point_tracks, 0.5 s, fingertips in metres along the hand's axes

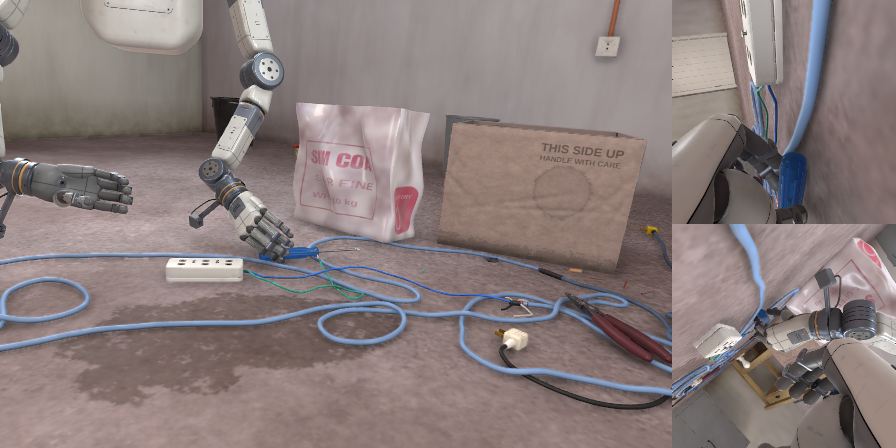R -394 -35 807, 83 17 -53, 52 9 85, 50, tips 15 14 124, 21 79 125, 4 79 125, -12 80 122, -27 82 109. L -111 57 945, 76 62 20, -5 -26 97, 19, tips 15 -27 125, 21 -61 127, 4 -61 125, -13 -52 122, -28 -56 109. Camera 329, 7 -96 -26
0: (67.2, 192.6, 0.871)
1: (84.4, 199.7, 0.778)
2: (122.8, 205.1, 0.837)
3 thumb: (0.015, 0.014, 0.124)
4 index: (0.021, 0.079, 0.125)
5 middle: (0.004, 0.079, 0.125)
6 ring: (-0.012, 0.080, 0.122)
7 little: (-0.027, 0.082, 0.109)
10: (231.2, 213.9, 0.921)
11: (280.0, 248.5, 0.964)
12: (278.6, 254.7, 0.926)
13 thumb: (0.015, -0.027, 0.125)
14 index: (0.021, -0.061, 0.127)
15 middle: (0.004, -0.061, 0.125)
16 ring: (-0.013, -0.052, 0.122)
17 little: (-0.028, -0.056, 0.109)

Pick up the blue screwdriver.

0: (67.2, 192.7, 0.871)
1: (84.5, 199.8, 0.778)
2: (122.8, 205.1, 0.837)
3 thumb: (0.015, 0.014, 0.125)
5 middle: (0.004, 0.080, 0.125)
10: (231.8, 214.9, 0.924)
11: (279.9, 250.7, 0.959)
12: (279.3, 254.0, 0.939)
13 thumb: (0.018, -0.050, 0.118)
14 index: (0.020, -0.045, 0.121)
15 middle: (0.005, -0.055, 0.123)
